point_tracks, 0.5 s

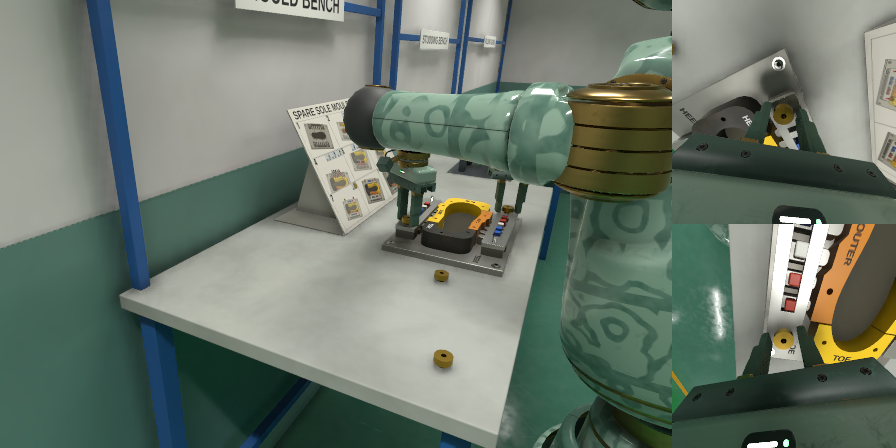R 412 -40 1079, -4 93 37, -100 -6 6, 36. L 159 -14 997, -2 93 37, -44 -34 83, 36. Base. Camera 409, 3 -93 -37
0: (516.4, 156.9, 1.035)
1: (519.1, 206.9, 1.078)
2: (495.3, 205.5, 1.081)
10: (411.6, 163.4, 0.953)
11: (400.1, 212.4, 1.020)
12: (414.4, 220.7, 0.974)
base: (0.000, 0.000, 0.000)

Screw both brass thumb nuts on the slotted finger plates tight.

0: (516.0, 156.9, 1.036)
1: (509.6, 205.5, 1.086)
2: (505.0, 207.1, 1.074)
10: (411.7, 163.5, 0.953)
11: (402.7, 216.0, 1.000)
12: (411.7, 217.3, 0.994)
